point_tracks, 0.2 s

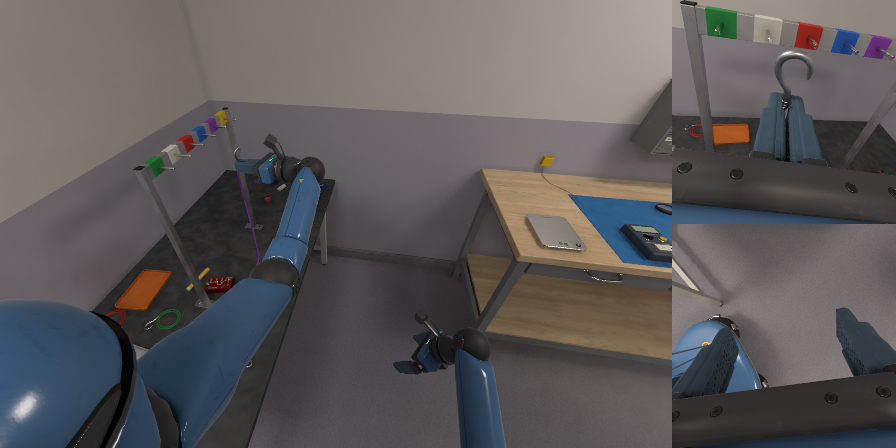R 205 361 789, -39 44 81, 67 -48 57, 94. L -275 -169 817, -94 -14 33, 34 -60 73, 7. Base. Head 22 40. Camera 959, 0 -77 -64
0: (437.6, 348.6, 0.691)
1: (397.4, 367.6, 0.756)
2: (418.5, 337.5, 0.821)
10: (276.2, 167.5, 0.778)
11: (242.9, 162.5, 0.827)
12: (237.5, 166.7, 0.807)
base: (0.000, 0.000, 0.000)
head: (0.383, 0.699)

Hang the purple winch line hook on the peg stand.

0: (437.6, 348.1, 0.693)
1: (397.5, 367.2, 0.758)
2: (418.5, 337.2, 0.823)
10: (276.7, 167.6, 0.781)
11: (243.0, 163.1, 0.828)
12: (238.8, 166.3, 0.812)
base: (0.010, 0.000, 0.005)
